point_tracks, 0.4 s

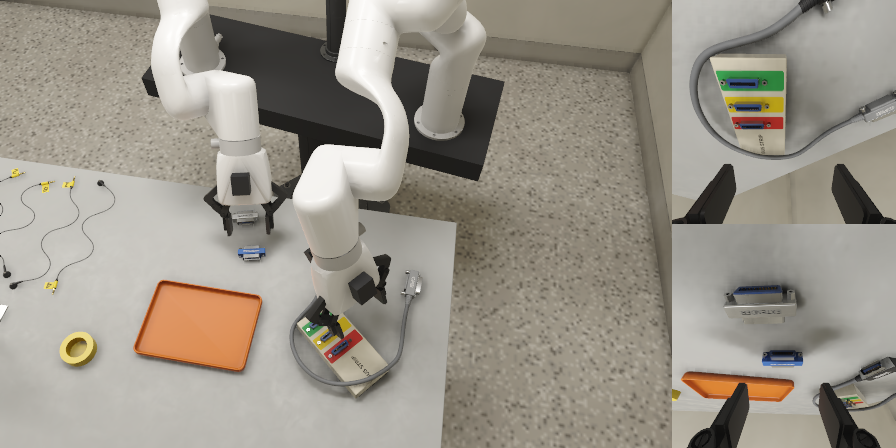R -171 0 1076, 3 91 42, 100 -4 2, 69. L 38 150 934, 23 71 66, 77 -55 33, 89. Camera 987, 0 -53 -85
0: (241.7, 164.5, 1.026)
1: (225.2, 223.8, 1.075)
2: (270.5, 221.9, 1.077)
10: (341.4, 264.5, 0.855)
11: (380.8, 292.2, 0.952)
12: (332.4, 330.9, 0.916)

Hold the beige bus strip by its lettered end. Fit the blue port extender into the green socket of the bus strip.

0: (241.6, 164.6, 1.026)
1: (225.1, 223.8, 1.075)
2: (270.4, 222.0, 1.077)
10: (333.8, 295.1, 0.869)
11: (373.0, 320.2, 0.966)
12: (324.6, 358.8, 0.930)
